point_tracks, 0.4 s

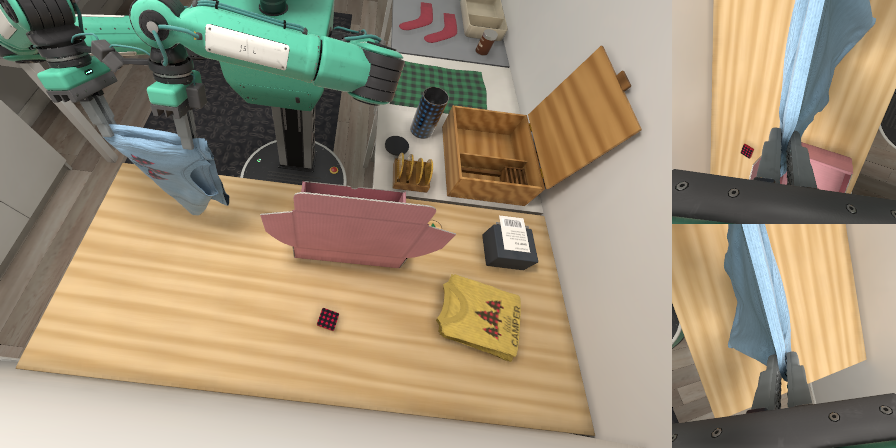R -456 -191 632, 6 75 66, -14 66 -74, 7. L -295 -167 633, -10 73 67, 8 -67 74, 7. Base. Camera 888, 7 -46 -89
0: (71.3, 63.0, 0.552)
1: (112.4, 124.8, 0.642)
2: (103.3, 130.8, 0.622)
10: (173.7, 77.8, 0.552)
11: (191.1, 136.9, 0.643)
12: (185.4, 143.3, 0.623)
base: (0.000, 0.000, 0.000)

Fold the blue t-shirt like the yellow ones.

0: (72.7, 63.2, 0.553)
1: (113.7, 124.9, 0.642)
2: (104.4, 131.0, 0.622)
10: (174.5, 77.6, 0.552)
11: (191.9, 136.6, 0.643)
12: (186.1, 143.2, 0.622)
